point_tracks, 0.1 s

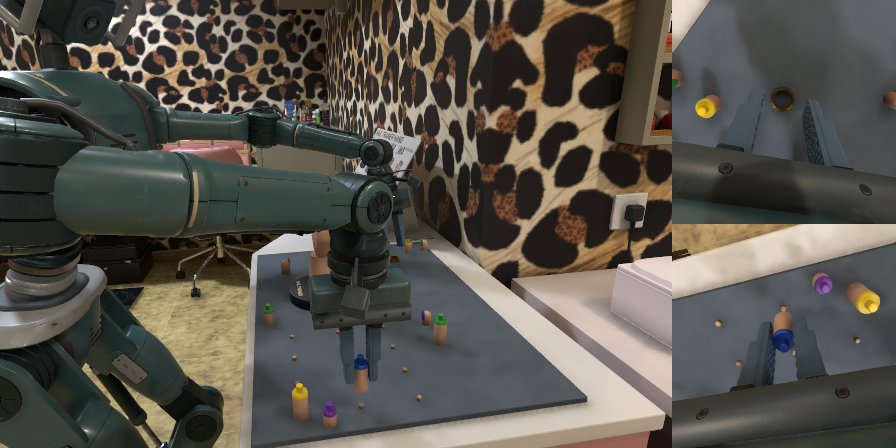R 30 177 535, 3 96 29, -99 7 -13, 17. L 132 44 1006, 19 98 8, -78 20 -59, 37. Base. Camera 386, -3 -96 -29
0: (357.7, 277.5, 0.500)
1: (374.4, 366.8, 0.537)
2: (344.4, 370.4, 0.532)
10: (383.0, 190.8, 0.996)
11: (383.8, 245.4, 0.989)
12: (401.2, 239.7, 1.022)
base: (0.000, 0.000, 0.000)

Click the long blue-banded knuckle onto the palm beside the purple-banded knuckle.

0: (353.7, 241.4, 0.510)
1: (363.4, 332.3, 0.546)
2: (347.5, 334.0, 0.543)
10: (382.9, 190.7, 0.996)
11: (383.8, 245.3, 0.989)
12: (401.2, 239.6, 1.022)
